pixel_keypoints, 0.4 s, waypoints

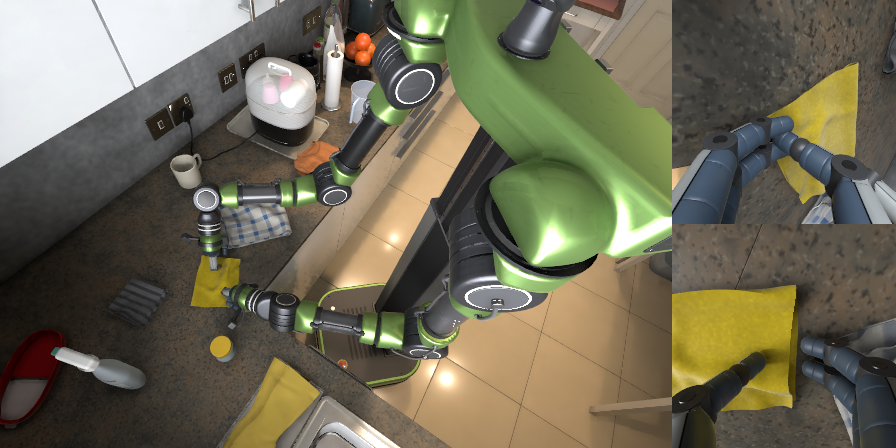R -364 108 1056, -9 55 83, -4 -83 55, 31, tips 0 -25 145, 12 23 146, -12 23 146. L -309 222 992, -59 20 78, -69 -64 -35, 0, tips 0 -1 142, 12 0 144, -12 1 144. Base. Camera 1903, 9 -54 -84

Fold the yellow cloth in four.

R376522502383561504385543499t500506500i500495500m500495500 L410610502392608502398613502t500480486i500515491m500517490 B500500500
